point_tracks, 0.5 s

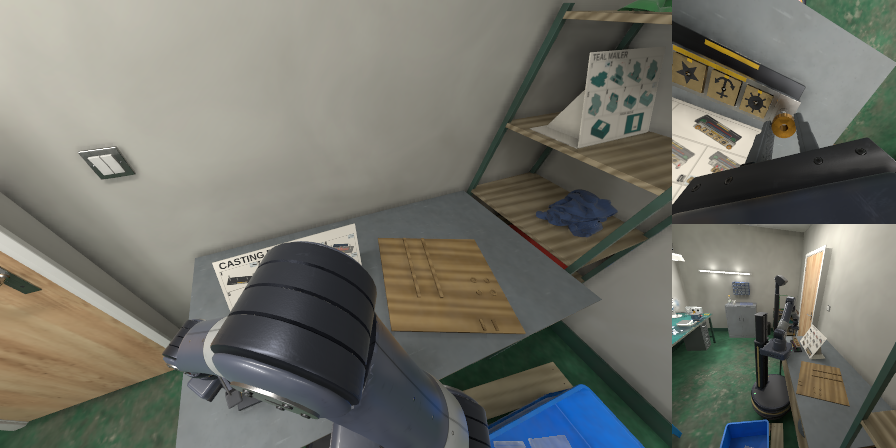R -243 366 541, 0 71 70, -47 62 -63, 31. Base. Head 9 45. Camera 765, 0 -71 -71
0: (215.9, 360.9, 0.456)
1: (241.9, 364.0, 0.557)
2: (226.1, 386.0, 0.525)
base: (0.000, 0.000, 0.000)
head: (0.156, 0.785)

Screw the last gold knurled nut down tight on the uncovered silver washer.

0: (218.3, 361.6, 0.466)
1: (239.0, 370.8, 0.557)
2: (232.9, 379.3, 0.544)
